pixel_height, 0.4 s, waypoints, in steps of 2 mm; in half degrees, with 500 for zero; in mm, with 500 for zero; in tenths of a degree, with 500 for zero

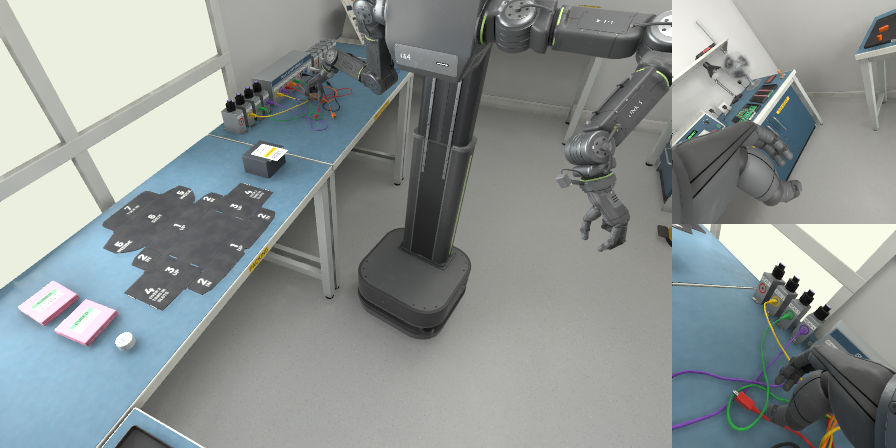R -125 800 1671, -1 100 -10, -98 1 21, 24, tips 12 20 104, 20 57 106, 5 58 105, -9 34 55, -18 33 50. L 535 645 618, -7 100 -5, -59 0 81, 26, tips 13 -20 104, 20 -59 106, 5 -59 105, -8 -34 56, -18 -33 50. Base. Camera 1677, -3 68 73, 100 4 0

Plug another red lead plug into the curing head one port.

R315110416487501504494t501502501i499500500m500499501r500500501l500500501 L594240516 B500500500
